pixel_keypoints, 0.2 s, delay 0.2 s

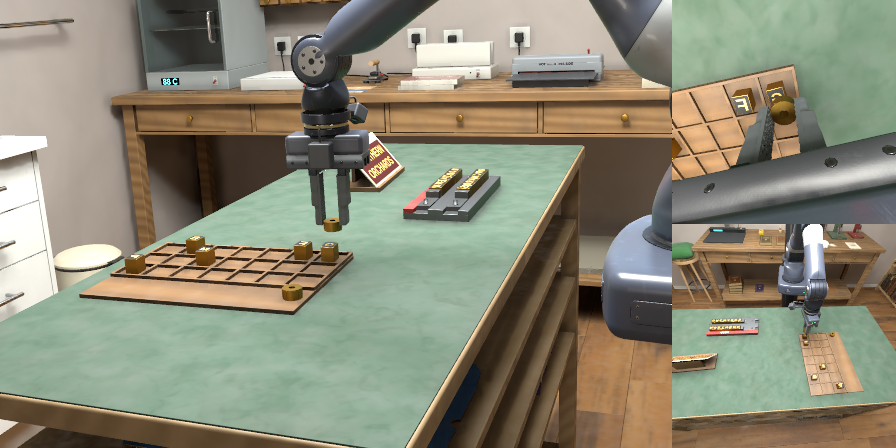R -5 -12 1217, 6 96 26, 96 1 -27, 24. Base. Camera 1243, -6 -96 -26

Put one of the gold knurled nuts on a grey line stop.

R535343580533457573546457583 B500500500
